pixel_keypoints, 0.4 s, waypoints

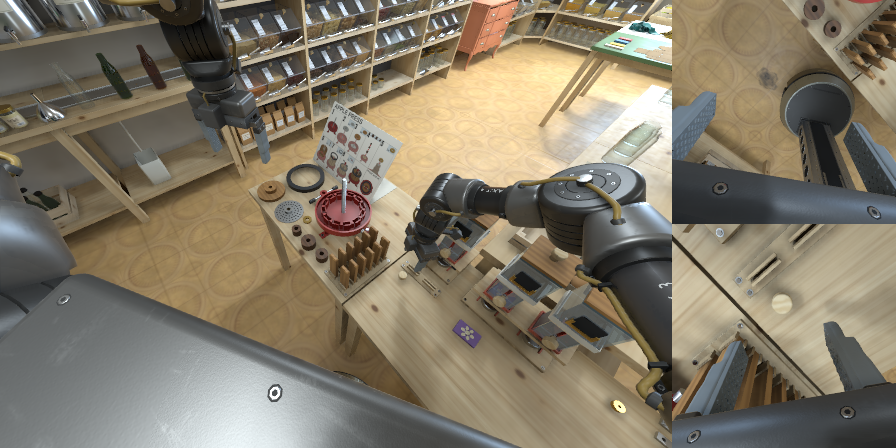R 242 106 774, 0 61 79, 22 78 -59, 66. L -204 -156 525, 0 61 80, 95 26 -20, 110. Base. Camera 832, 0 -60 -80

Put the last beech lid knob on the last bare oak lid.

R576540602561552586573584594 L383303500 B500500500
